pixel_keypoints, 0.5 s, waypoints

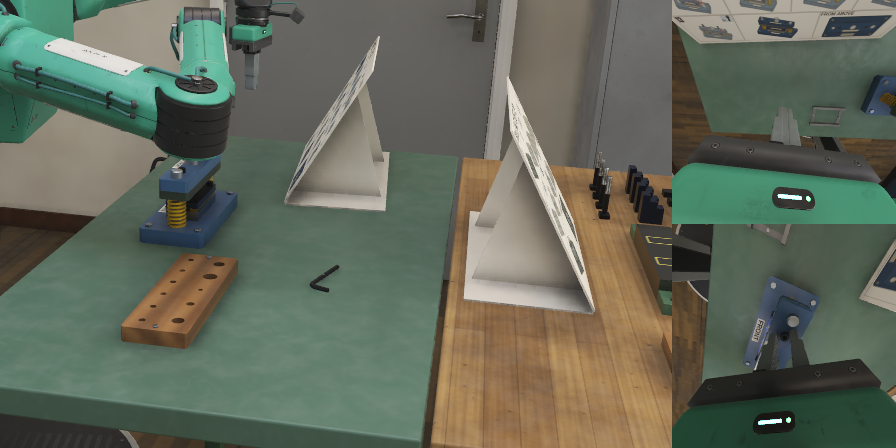R -241 -137 1705, -6 94 33, 91 -9 40, 18. L -174 -289 1972, -5 94 33, -27 31 -91, 0. Base. Camera 582, 5 -94 -34

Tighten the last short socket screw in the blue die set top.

R365273497360377492369370503 L416201500413290500417288500 B500500500
